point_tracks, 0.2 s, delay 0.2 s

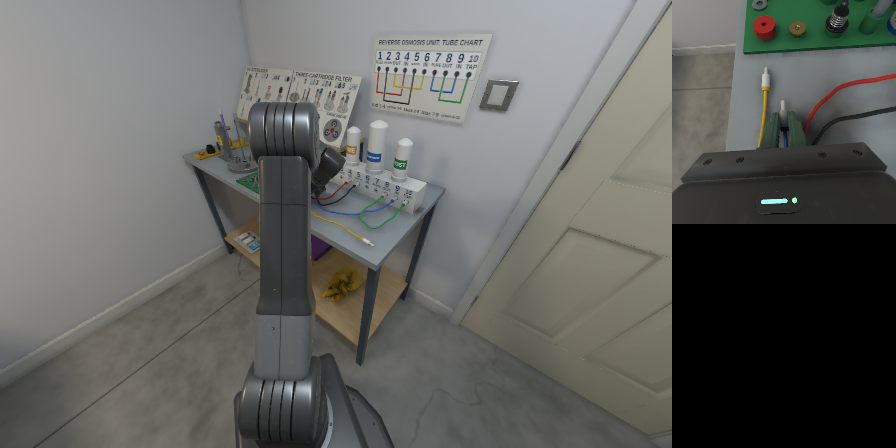R -127 -111 908, -51 38 78, 60 -50 63, 12. Camera 512, 0 -78 -62
0: (316.3, 179.1, 0.815)
1: (300.1, 196.8, 0.898)
2: (305.6, 193.4, 0.918)

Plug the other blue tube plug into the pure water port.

0: (321.1, 173.2, 0.753)
1: (310.9, 188.8, 0.859)
2: (315.8, 187.5, 0.867)
